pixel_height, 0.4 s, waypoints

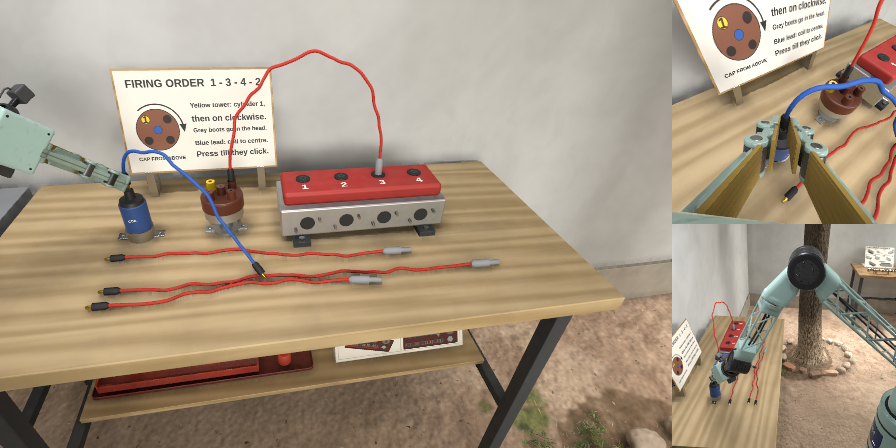R -440 411 717, 41 70 58, 83 -2 -56, 14. Base. Camera 569, 2 58 82, 100 -3 0

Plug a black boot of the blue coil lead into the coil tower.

R115187137500500500486 B500500500
